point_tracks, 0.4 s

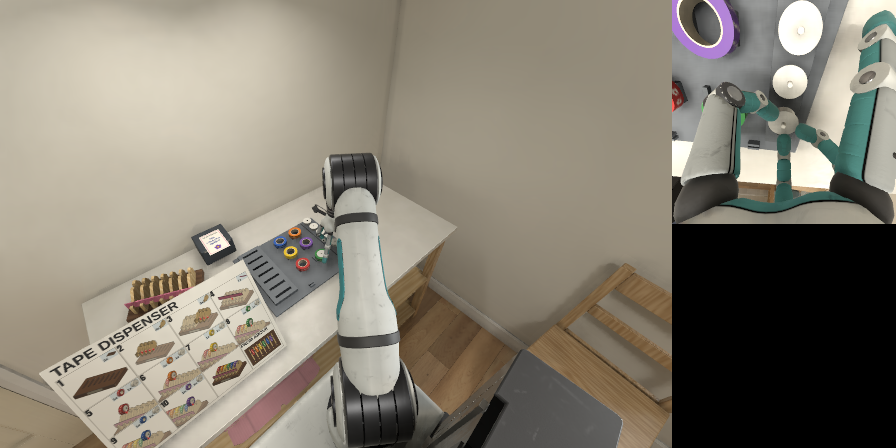R -3 71 1071, 0 74 68, 100 4 -4, 29, tips 0 -23 132, 106 -34 135, 13 18 132, -13 18 132, -104 -34 137. Base. Camera 1599, 0 -73 -68
0: (334.1, 218.1, 0.990)
1: (328.0, 240.7, 1.072)
2: (340.4, 241.2, 1.070)
3: (0.000, -0.023, 0.132)
4: (0.106, -0.034, 0.135)
5: (0.013, 0.018, 0.132)
6: (-0.013, 0.018, 0.132)
7: (-0.104, -0.034, 0.137)
base: (0.000, 0.000, 0.000)

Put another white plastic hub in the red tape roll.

0: (319.4, 218.2, 0.933)
1: (316.0, 242.4, 1.014)
2: (325.2, 242.2, 1.015)
3: (0.000, -0.020, 0.131)
4: (0.101, -0.033, 0.139)
5: (0.012, 0.016, 0.131)
6: (-0.013, 0.017, 0.131)
7: (-0.106, -0.034, 0.135)
